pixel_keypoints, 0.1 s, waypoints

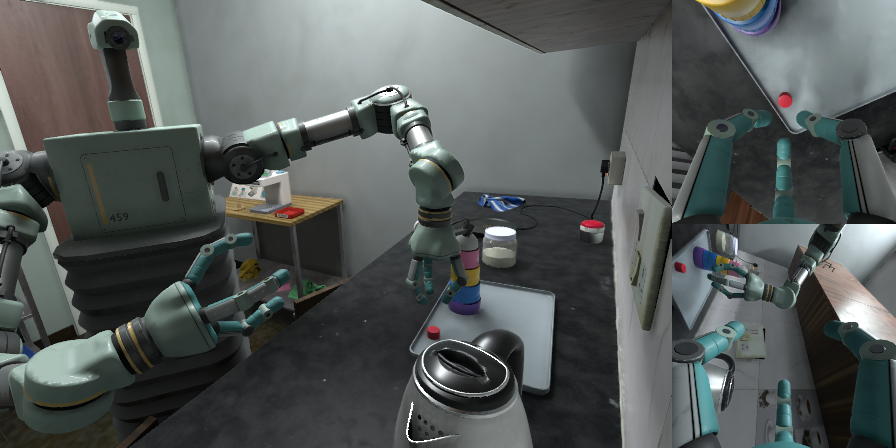R -96 69 491, 80 -43 42, -13 -80 -58, 99, tips 0 -58 146, 50 29 146, -49 29 147. L 191 138 717, 6 95 32, 86 11 -50, 34, tips 0 25 146, 22 -12 147, -21 -12 146. Base. Camera 469, -8 -95 -31

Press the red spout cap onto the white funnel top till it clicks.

R341648498438621500415521494t500500500i500500500m500500500 L596544518610631514580621518t500500500i500500500m499500500 B500500500
